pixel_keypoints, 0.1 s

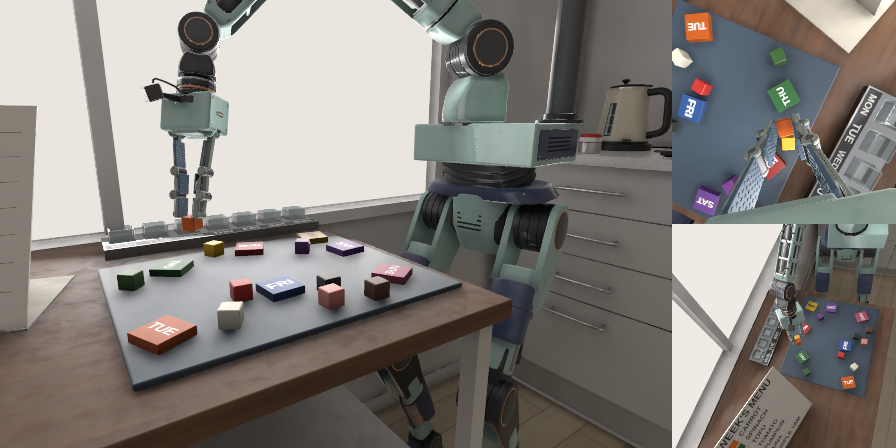R -245 -31 689, -5 100 0, -95 -5 30, 24. Base. Camera 235, 0 -97 -23

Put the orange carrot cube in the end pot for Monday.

R338366537334468543328466538 B500500500
